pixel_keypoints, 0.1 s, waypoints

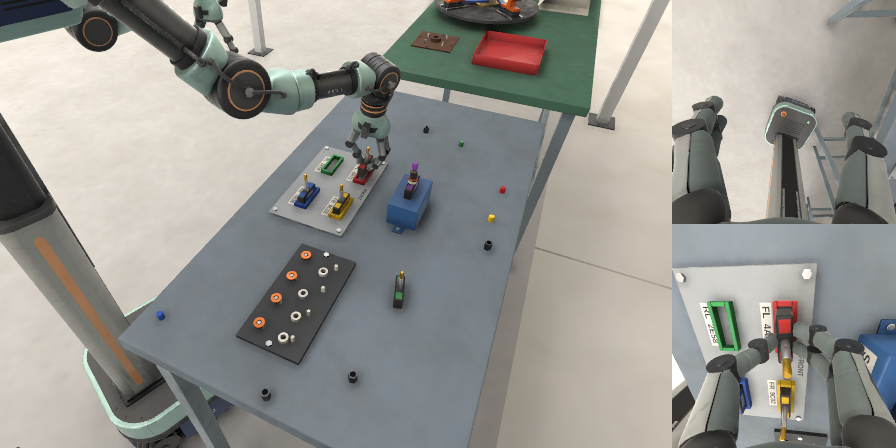R 74 -159 1063, -6 64 77, 91 34 -22, 13, tips 0 -14 145, 12 16 147, -12 15 147. L -352 -508 1255, 1 71 70, 87 35 -36, 126, tips 0 75 145, 12 -74 147, -12 -74 147. Base. Camera 1512, 0 -71 -70

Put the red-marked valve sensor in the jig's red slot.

R534347503524405501533408504t500513495i500491497m500488496 L371176500399249499362234500
